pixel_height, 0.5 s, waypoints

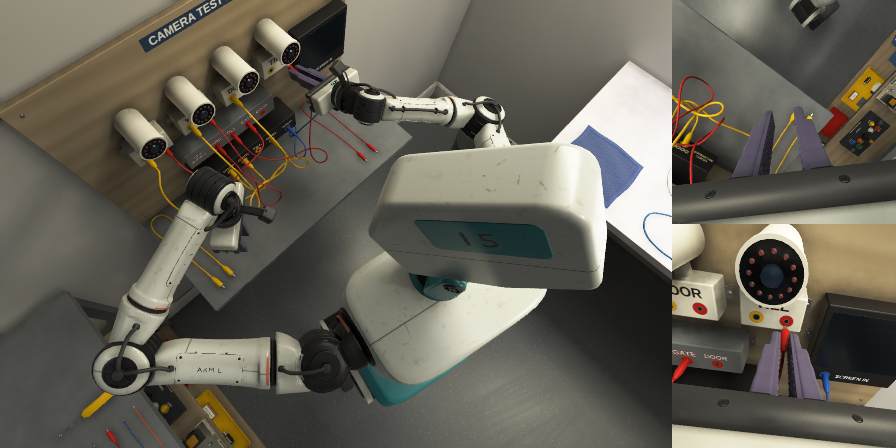R -70 754 687, -66 36 67, 71 0 70, 10. L -178 796 248, 0 100 0, -2 0 -100, 26. Base. Camera 1038, 4 94 34, 100 -4 0

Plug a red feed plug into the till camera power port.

R293069285500501501490 L242239243500500500500 B500500500
